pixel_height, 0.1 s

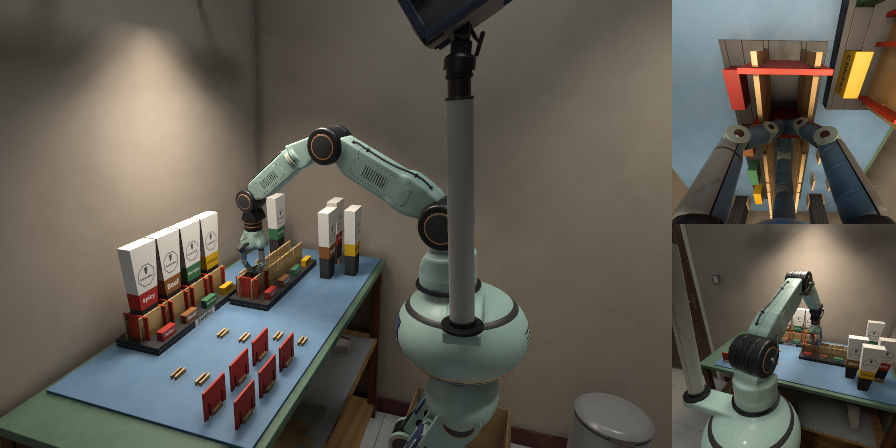R -259 592 1396, 2 100 4, -66 -1 75, 0, tips 0 -6 145, 5 2 146, -10 6 146. Base. Camera 693, 0 29 96, 100 -1 0

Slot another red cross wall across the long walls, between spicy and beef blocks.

R256270100500500500500t500499500i499500499m504498495 B500500500
